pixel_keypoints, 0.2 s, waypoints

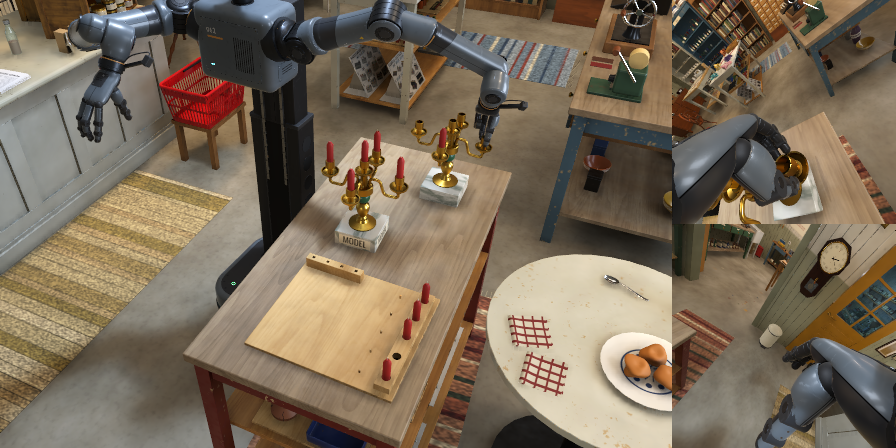R -576 -251 1546, 0 77 63, -49 55 -68, 96, tips 17 -13 122, 29 106 123, 6 107 125, -18 107 121. L 459 -261 1848, -6 84 53, -17 52 -84, 34, tips 17 -22 123, 26 -74 124, 6 -73 124, -13 -41 62. Base. Camera 1205, 0 -78 -63

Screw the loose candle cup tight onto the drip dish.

R264288500t500500500 L655317496651377503645366498t500500500i500502501m500501500r500501504 B500500500
